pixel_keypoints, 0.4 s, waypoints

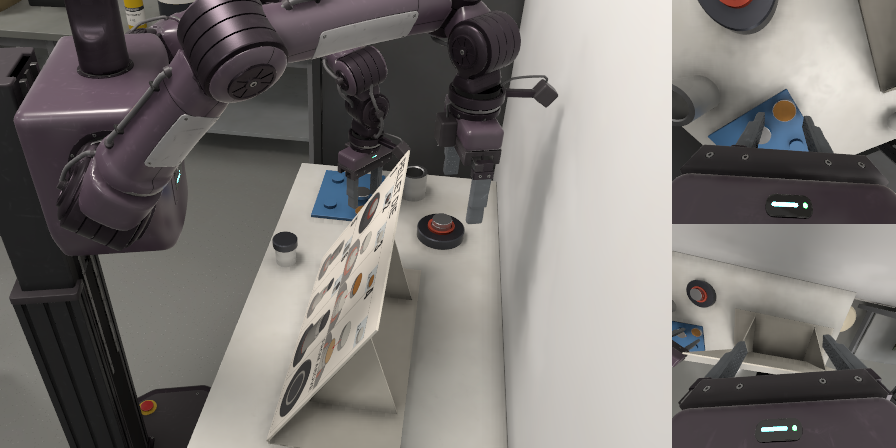R 175 -48 903, -1 80 60, 11 60 -79, 110. L 59 -59 1362, 0 80 61, -72 42 -55, 54. Base. Camera 830, 0 -80 -60

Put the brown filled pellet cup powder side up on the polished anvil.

R636330500 L529401512518481515536465507 B500500500
